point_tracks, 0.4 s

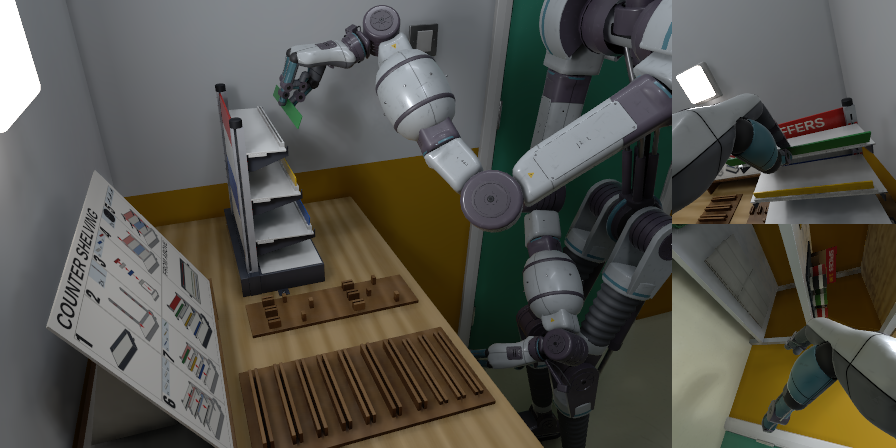R 459 397 1479, 1 31 95, -100 -1 1, 119, tips 21 -14 152, 30 130 154, 6 130 154. L -107 -278 1139, -49 77 41, 76 14 64, 0, tips 21 -47 153, 25 -65 155, 9 -56 78. Base. Camera 1534, -3 -88 -48
0: (506.1, 357.1, 1.366)
1: (517.4, 360.1, 1.478)
2: (469.3, 359.4, 1.481)
3: (0.021, -0.014, 0.152)
4: (0.030, 0.130, 0.154)
5: (0.006, 0.130, 0.154)
10: (312.4, 50.0, 1.091)
11: (290.7, 100.1, 1.146)
12: (283.4, 97.5, 1.133)
13: (0.021, -0.047, 0.153)
14: (0.025, -0.065, 0.155)
15: (0.009, -0.056, 0.078)
base: (0.000, 0.000, 0.000)

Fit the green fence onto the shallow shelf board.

0: (506.1, 357.1, 1.365)
1: (517.5, 360.1, 1.478)
2: (469.3, 359.4, 1.480)
5: (0.006, 0.130, 0.155)
10: (304.0, 52.8, 1.088)
11: (282.5, 102.7, 1.144)
12: (275.0, 100.0, 1.131)
13: (0.023, -0.057, 0.150)
14: (0.027, -0.056, 0.151)
15: (0.009, -0.056, 0.079)
